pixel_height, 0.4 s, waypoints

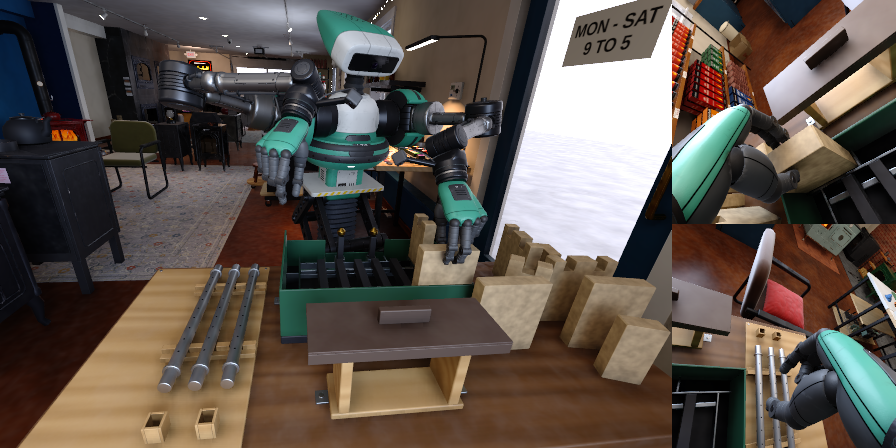R -79 171 552, 0 100 -1, -37 -1 -93, 20, tips 15 23 124, 15 71 126, 7 43 74, -10 40 66, -22 39 59. L 229 275 539, 3 100 3, -12 -2 99, 25, tips 15 -28 124, 23 -67 125, 6 -68 125, -10 -42 56, -22 -42 51. Base. Camera 455, 2 38 92, 100 -4 0

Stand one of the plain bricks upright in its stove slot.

R288192284500500500501t500500500i500500499m500500500r500500499l500500500 L445252179500500500485t503477492i498514496m499511496r500501501l500500500 B500500500
